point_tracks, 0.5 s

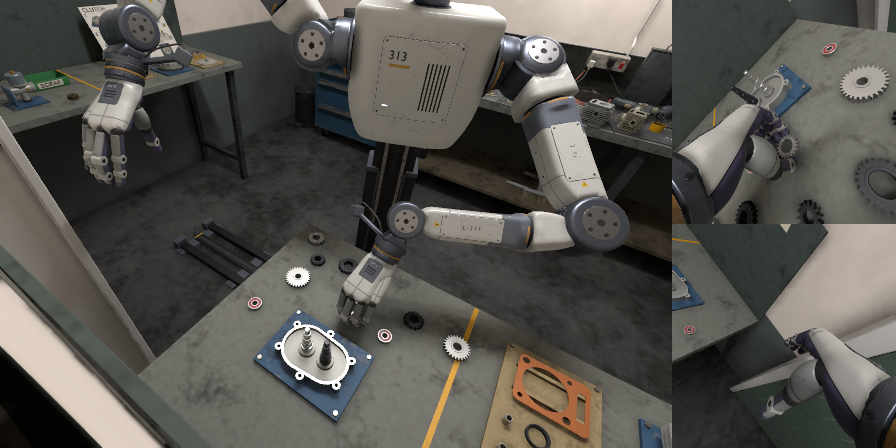R -368 -115 600, -7 75 66, -18 64 -75, 96, tips 15 -12 123, 21 106 124, 4 106 125, -13 107 122, -28 104 102. L 40 179 697, -7 75 66, 65 -47 60, 34, tips 15 -23 124, 21 -73 126, 4 -71 125, -12 -67 122, -28 -69 109. Base. Camera 607, 7 -75 -66
0: (111.8, 96.4, 0.521)
1: (155.5, 146.8, 0.643)
2: (115.6, 178.2, 0.557)
3: (0.015, -0.012, 0.123)
4: (0.021, 0.106, 0.124)
5: (0.004, 0.106, 0.125)
6: (-0.013, 0.107, 0.122)
7: (-0.028, 0.104, 0.102)
10: (360.5, 269.4, 0.618)
11: (361.2, 298.1, 0.714)
12: (345.7, 313.6, 0.681)
13: (0.015, -0.023, 0.124)
14: (0.021, -0.073, 0.126)
15: (0.004, -0.071, 0.125)
16: (-0.012, -0.067, 0.122)
17: (-0.028, -0.069, 0.109)
base: (0.000, 0.000, 0.000)

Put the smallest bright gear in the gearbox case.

0: (111.7, 96.6, 0.520)
1: (155.4, 147.0, 0.643)
2: (115.5, 178.4, 0.556)
10: (360.6, 264.6, 0.607)
11: (359.2, 296.5, 0.698)
12: (347.8, 307.7, 0.674)
13: (0.015, -0.029, 0.123)
14: (0.021, -0.067, 0.125)
15: (0.004, -0.067, 0.124)
16: (-0.012, -0.066, 0.122)
17: (-0.027, -0.067, 0.109)
